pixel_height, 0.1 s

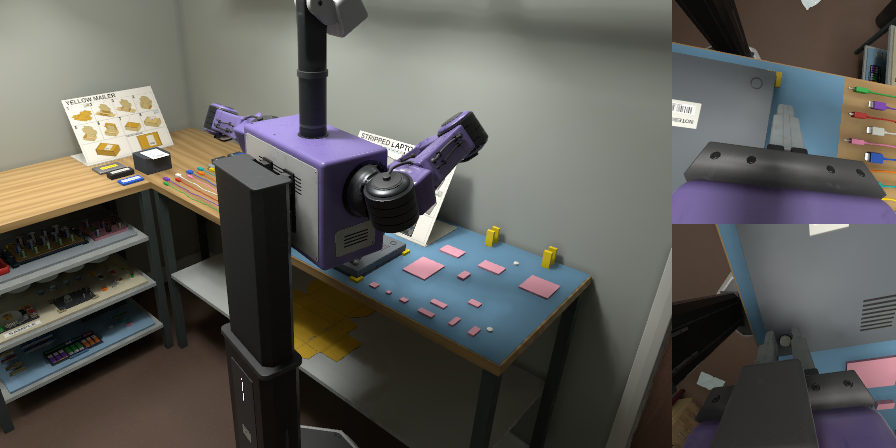R 58 782 1352, -9 99 8, 69 0 72, 23. L -134 760 1609, -40 83 -40, -72 -1 70, 0. Base. Camera 840, 0 45 89, 100 -1 0

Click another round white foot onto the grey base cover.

R353253064500500500501 L293209080 B500500500
